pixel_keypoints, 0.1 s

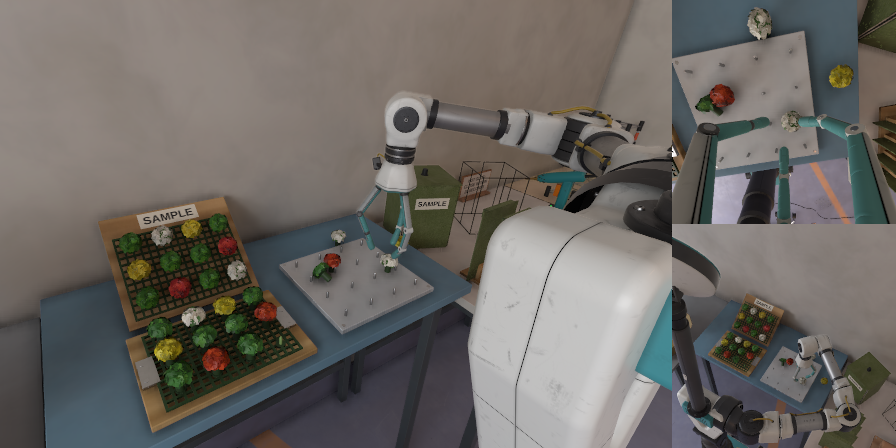R 115 51 855, -6 88 46, 99 9 -5, 51, tips 0 -32 200, 28 16 199, -28 16 199. Base. Camera 1345, 6 -88 -47

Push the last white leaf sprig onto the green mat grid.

R559461512536530512570535511t500500500i500500500m500500500 B500500500
